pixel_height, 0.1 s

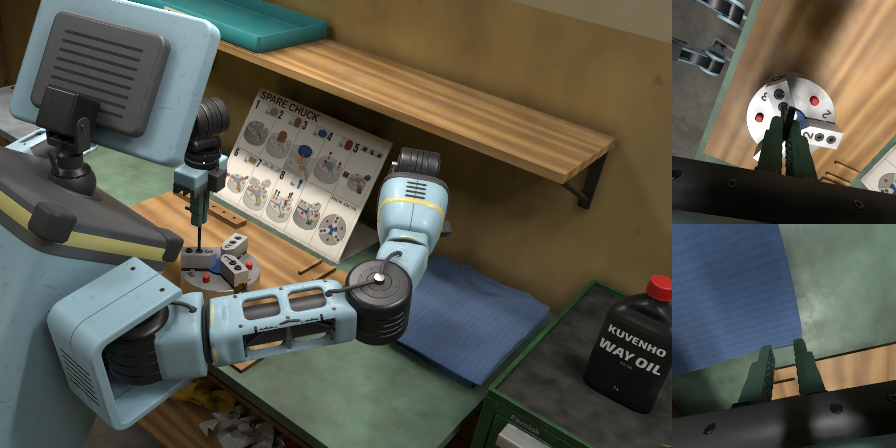R 203 732 1118, 0 100 -1, -65 0 -76, 22. L -187 709 1194, -3 100 1, 41 0 91, 6. Base. Camera 893, 6 50 86, 99 -11 0

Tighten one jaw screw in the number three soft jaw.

R398267162 L198217183500504500494 B500500500
